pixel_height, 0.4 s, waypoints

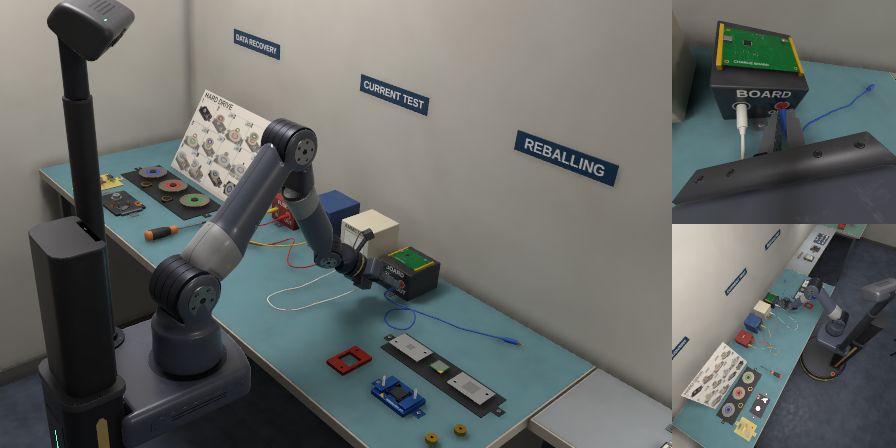R 211 968 1548, 79 55 27, 57 -50 -65, 10. Base. Camera 1018, 3 46 89, 100 -6 0

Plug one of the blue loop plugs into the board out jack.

R396281051500499500490 B500500500
